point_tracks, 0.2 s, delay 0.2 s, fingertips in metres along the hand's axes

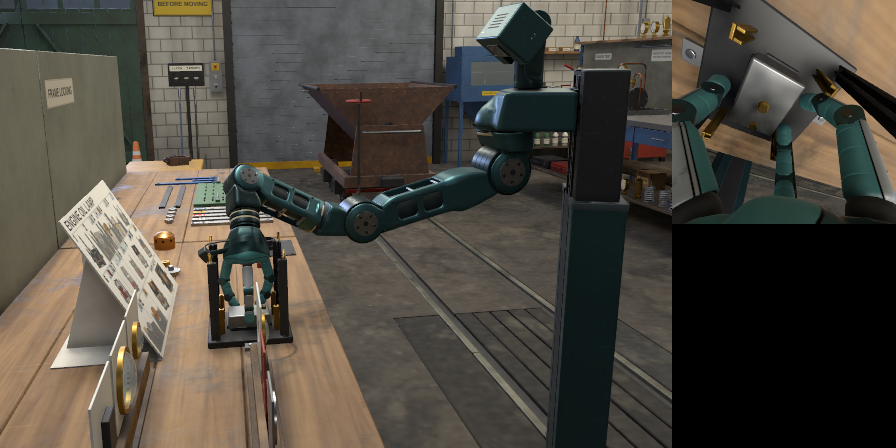R -177 159 1355, 0 97 25, -16 -25 96, 66, tips 0 -71 152, 24 14 156, -22 12 153. Base. Camera 517, -1 -97 -23
0: (244.9, 245.0, 1.325)
1: (247.9, 310.0, 1.314)
2: (246.4, 294.7, 1.396)
3 thumb: (0.000, -0.071, 0.152)
4 index: (0.024, 0.014, 0.156)
5 middle: (-0.022, 0.012, 0.153)
base: (0.000, 0.000, 0.000)

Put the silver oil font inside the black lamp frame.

0: (242.5, 226.7, 1.315)
1: (245.5, 291.7, 1.306)
2: (244.1, 278.3, 1.383)
4 index: (0.017, 0.010, 0.152)
5 middle: (-0.022, 0.013, 0.153)
